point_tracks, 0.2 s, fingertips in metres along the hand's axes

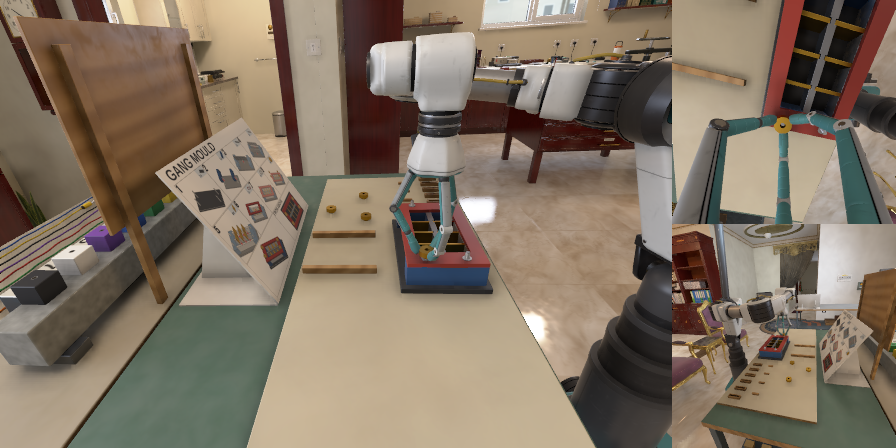R 162 45 583, 6 88 47, 93 13 -35, 20, tips 0 -18 199, 15 6 199, -14 7 199. Base. Camera 417, -6 -88 -47
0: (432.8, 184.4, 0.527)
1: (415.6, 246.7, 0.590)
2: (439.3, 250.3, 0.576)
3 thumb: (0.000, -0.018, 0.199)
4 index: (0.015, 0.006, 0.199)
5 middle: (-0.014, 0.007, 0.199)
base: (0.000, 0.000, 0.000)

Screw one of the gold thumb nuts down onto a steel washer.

0: (432.3, 185.1, 0.527)
1: (421.5, 246.0, 0.593)
2: (432.4, 252.1, 0.574)
3 thumb: (-0.001, 0.005, 0.191)
4 index: (-0.002, -0.008, 0.191)
5 middle: (0.006, -0.015, 0.188)
